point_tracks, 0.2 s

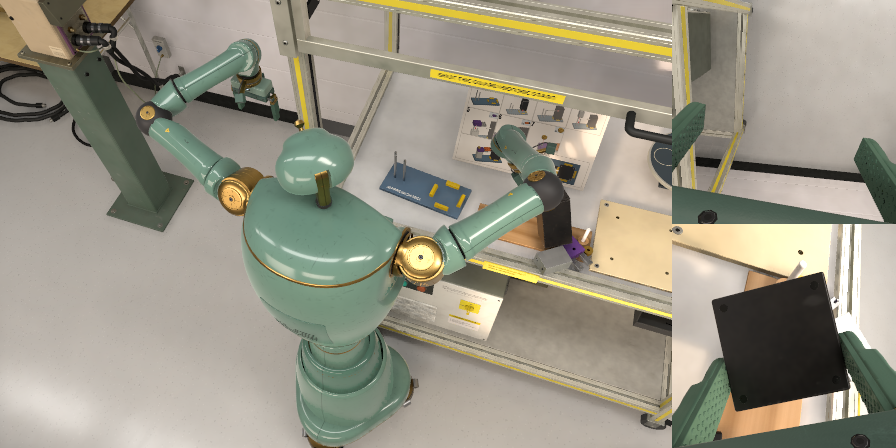R 594 -79 1651, 63 68 38, -5 52 -86, 78. L -227 -334 1716, 7 54 84, -89 -34 30, 110. Base. Camera 1539, -7 -54 -84
0: (523.7, 164.3, 1.606)
1: (540.8, 186.9, 1.693)
2: (549.7, 203.3, 1.609)
10: (249.7, 78.8, 1.615)
11: (239.0, 102.9, 1.735)
12: (276.7, 115.6, 1.697)
base: (0.000, 0.000, 0.000)

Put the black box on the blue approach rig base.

0: (534.4, 177.4, 1.630)
1: (562.5, 199.4, 1.678)
2: (559.7, 212.7, 1.639)
10: (251.4, 78.5, 1.614)
11: (240.4, 102.5, 1.734)
12: (278.2, 115.3, 1.696)
